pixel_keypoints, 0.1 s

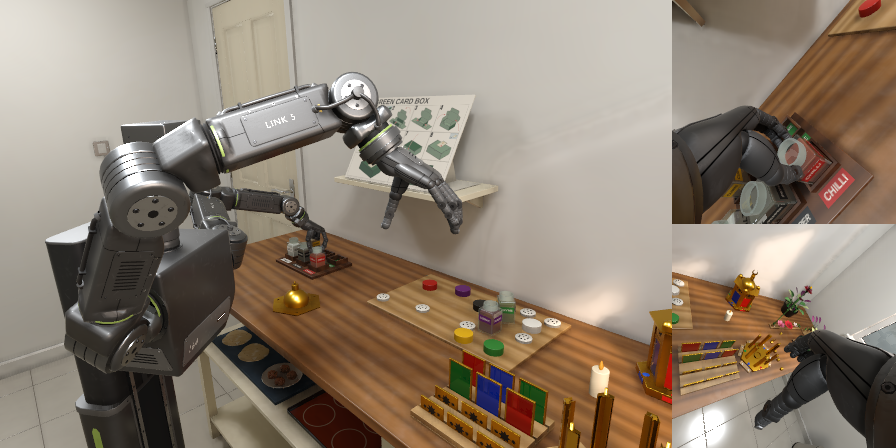R 124 -1 652, 5 96 29, 97 2 -23, 81, tips 13 -10 103, 18 89 104, 3 90 105, -11 90 102, -24 88 86. L -68 89 1606, 5 96 28, -89 17 -42, 31, tips 12 -14 105, 20 -59 105, 5 -57 105, -9 -36 47, -18 -35 43. Base. Camera 1491, -5 -96 -29

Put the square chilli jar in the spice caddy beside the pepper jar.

R582376500 L478486499473535497488531500t500500500i500497500m500499500r500500500l500500500 B500500500
